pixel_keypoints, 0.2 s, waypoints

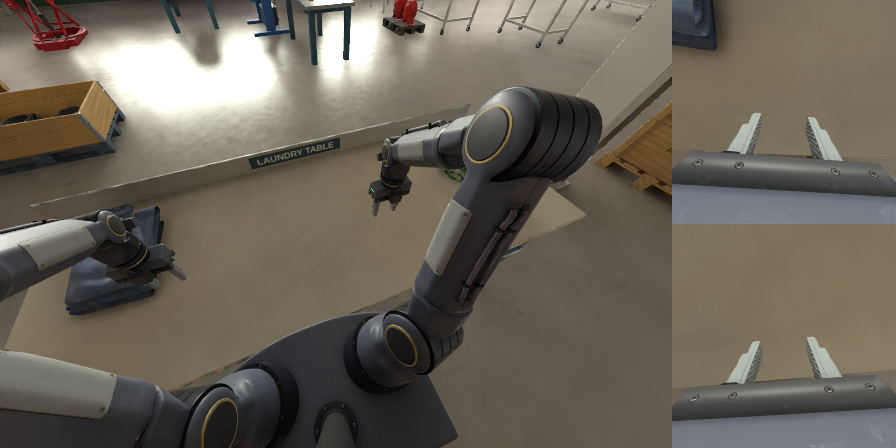R 156 -48 725, 0 59 81, 94 -28 20, 55. L -438 145 586, 0 58 82, 94 -28 20, 55. Base. Head -20 54. Camera 1574, 0 -58 -81

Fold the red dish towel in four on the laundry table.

R554436500536481500557472500 L299550500348574500317588500 B484485476 E501500
